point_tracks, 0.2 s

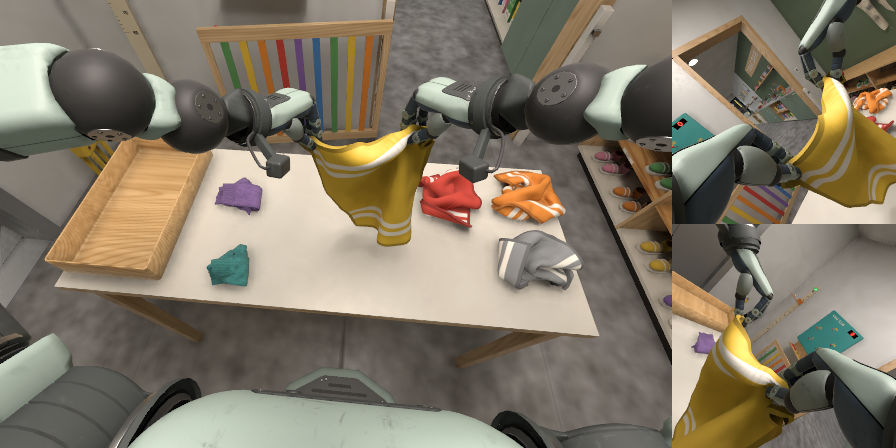R 114 -135 450, -21 27 94, -57 -81 10, 0, tips 18 34 104, 16 50 107, 3 44 105, -11 39 102. L -35 -132 471, 31 31 90, -48 87 -14, 0, tips 12 -32 106, 17 -45 106, 2 -41 107, -11 -38 102. Base. Head 5 58. Camera 686, 0 -53 -85
0: (459.2, 73.7, 0.337)
1: (415.4, 137.8, 0.449)
2: (407.3, 127.1, 0.451)
3: (0.018, 0.034, 0.104)
4: (0.016, 0.050, 0.107)
5: (0.003, 0.044, 0.105)
6: (-0.011, 0.039, 0.102)
10: (275.0, 82.5, 0.363)
11: (309.1, 143.9, 0.469)
12: (315.4, 133.2, 0.472)
13: (0.012, -0.032, 0.106)
14: (0.017, -0.045, 0.106)
15: (0.002, -0.041, 0.107)
16: (-0.011, -0.038, 0.102)
base: (0.000, 0.000, 0.000)
head: (0.089, 1.014)

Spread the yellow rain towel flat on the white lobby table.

0: (458.7, 74.7, 0.339)
1: (415.6, 138.0, 0.451)
2: (408.0, 127.4, 0.453)
3: (0.017, 0.063, 0.089)
4: (0.017, 0.028, 0.097)
5: (0.004, 0.036, 0.101)
6: (-0.011, 0.040, 0.102)
10: (275.7, 70.8, 0.346)
11: (302.5, 133.7, 0.458)
12: (309.9, 123.2, 0.460)
13: (0.016, -0.067, 0.088)
14: (0.016, -0.026, 0.098)
15: (0.005, -0.029, 0.100)
